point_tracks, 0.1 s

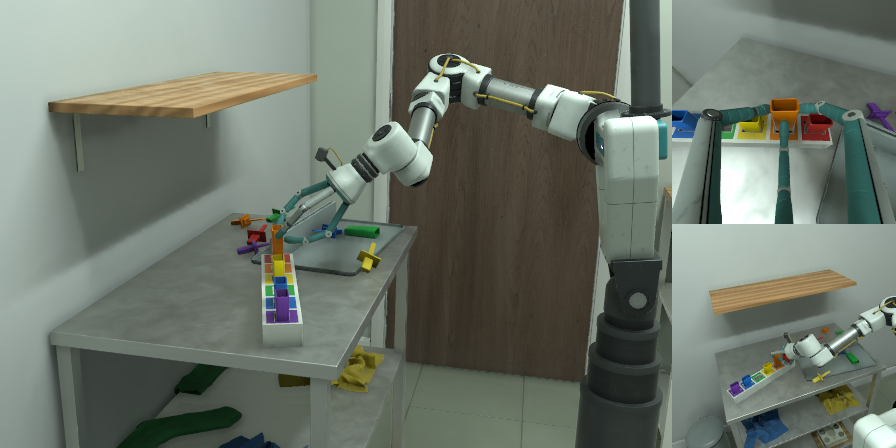R -108 24 1578, -76 64 10, 22 11 97, 31, tips 0 -27 199, 25 15 199, -8 5 195. Base. Camera 567, 1 -96 -27
0: (327.2, 197.7, 1.566)
1: (279.6, 233.5, 1.554)
2: (286.6, 235.8, 1.603)
3: (0.000, -0.027, 0.199)
4: (0.025, 0.015, 0.199)
5: (-0.008, 0.005, 0.195)
base: (0.000, 0.000, 0.000)

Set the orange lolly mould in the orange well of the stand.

0: (327.5, 206.8, 1.572)
1: (280.8, 242.3, 1.566)
2: (285.7, 244.1, 1.601)
3: (0.000, -0.014, 0.196)
4: (0.012, -0.002, 0.194)
5: (-0.008, 0.005, 0.194)
